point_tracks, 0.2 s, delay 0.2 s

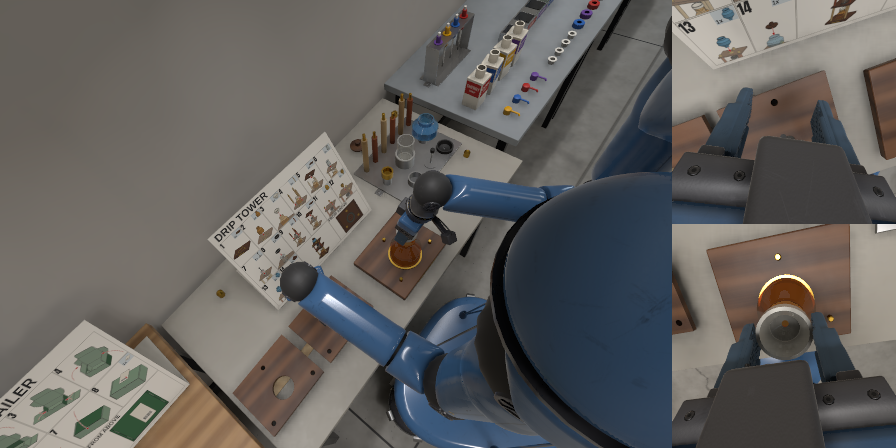R 182 17 929, -4 38 92, 62 -71 32, 53. L -70 153 917, 0 19 98, 93 -36 7, 61. Base. Camera 988, -12 -49 -86
0: (418.2, 210.5, 0.818)
1: (398.3, 240.2, 0.917)
2: (414.4, 219.7, 0.940)
10: (303.2, 282.2, 0.799)
11: (322.2, 277.6, 0.919)
12: (292.3, 289.7, 0.914)
base: (0.000, 0.000, 0.000)

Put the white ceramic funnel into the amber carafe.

0: (418.0, 214.6, 0.832)
1: (399.1, 242.5, 0.933)
2: (413.6, 223.9, 0.954)
10: (303.2, 282.1, 0.799)
11: (322.2, 277.6, 0.919)
12: (292.3, 289.6, 0.914)
